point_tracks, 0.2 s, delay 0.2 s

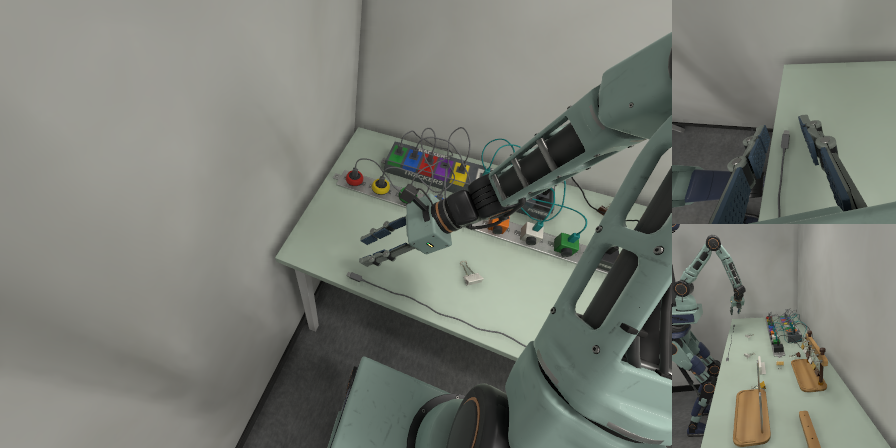R 78 57 689, -67 37 64, 9 -81 57, 45. Base. Camera 724, 0 -58 -82
0: (413.4, 229.0, 0.612)
1: (368.8, 260.6, 0.671)
2: (369.6, 235.9, 0.708)
base: (0.000, 0.000, 0.000)

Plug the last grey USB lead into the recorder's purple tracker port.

0: (410.3, 260.1, 0.648)
1: (360.4, 276.4, 0.703)
2: (366.6, 252.9, 0.739)
